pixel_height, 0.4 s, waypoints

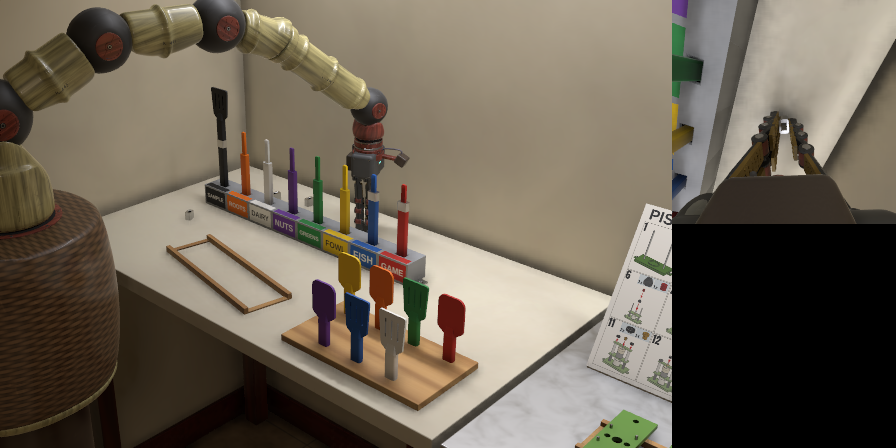R 71 866 1905, 0 100 0, 35 0 94, 15. Base. Camera 889, 0 42 91, 100 0 0

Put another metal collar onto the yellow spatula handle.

R362164170499508501486
